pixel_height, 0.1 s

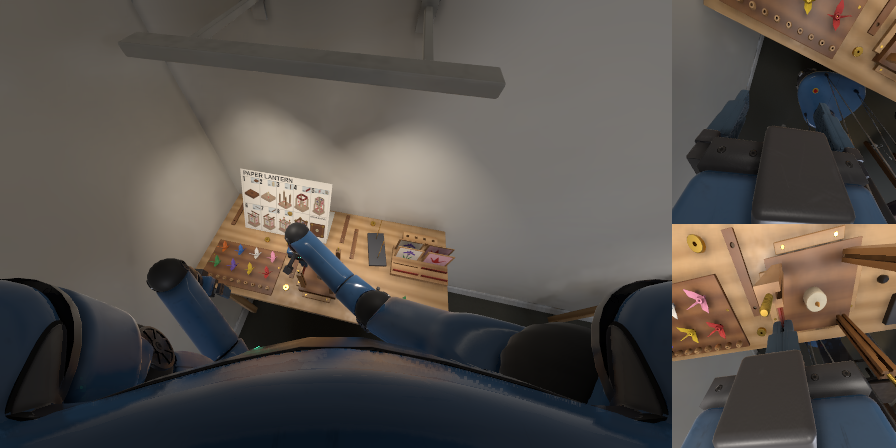R -122 826 344, -1 100 0, 97 1 -23, 3. L -395 711 194, -8 99 9, 100 8 0, 94. Base. Camera 965, 0 84 54, 100 0 0

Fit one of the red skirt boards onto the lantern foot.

R305265103500500500497 L209292254 B500500500
